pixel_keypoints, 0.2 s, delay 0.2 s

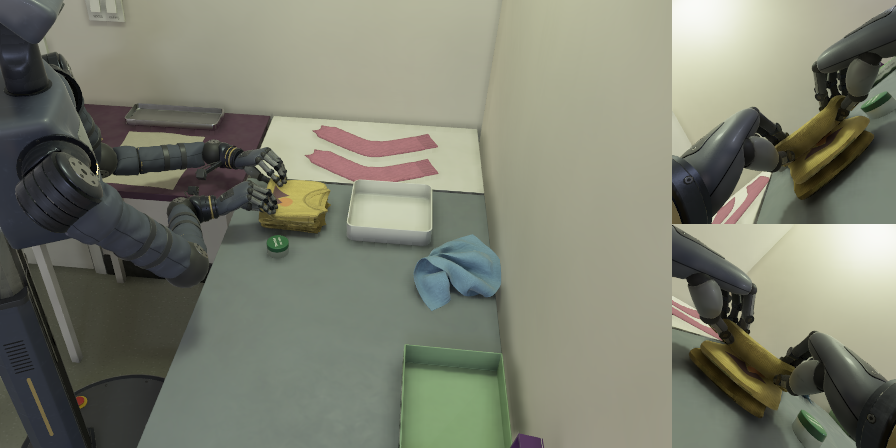R -169 -47 1674, 82 36 45, 53 -77 -35, 3, tips 15 37 126, 22 55 127, 3 55 127, -13 48 122, -27 49 109. L -155 -111 1756, 75 66 5, -47 47 75, 3, tips 16 -37 125, 22 -55 127, 4 -54 128, -13 -48 122, -28 -49 110. Base. Camera 1042, 1 -80 -60

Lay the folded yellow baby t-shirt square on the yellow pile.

R388447503429475501432469502t501519494i498489496m501493497r500499500l500501500 L404396503438441500440436503t501480493i498512496m501509495r500500500l500500500 B500500500
